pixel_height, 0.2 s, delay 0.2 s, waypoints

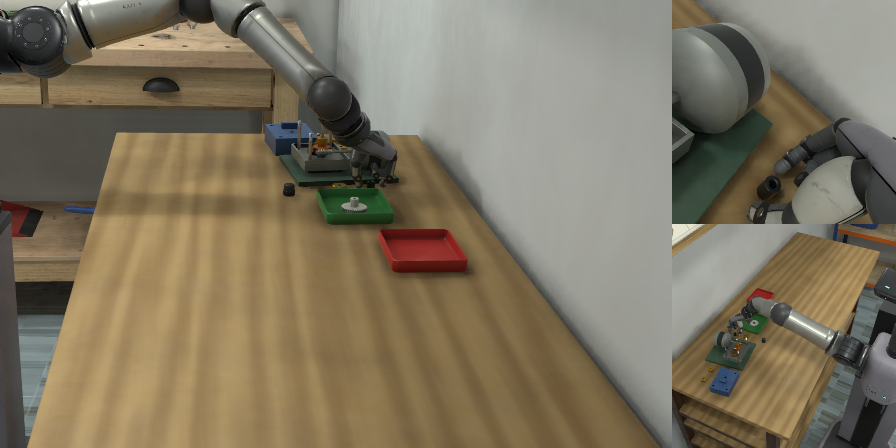R 85 532 1692, -7 96 28, 97 -1 26, 18, tips 12 18 105, 12 60 105, 5 36 62, -8 34 55. Base. Camera 549, 1 34 94, 100 -4 0

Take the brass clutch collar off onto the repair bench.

R366152066500500500499t500500500i501500500m500500500r500500499 B500500500
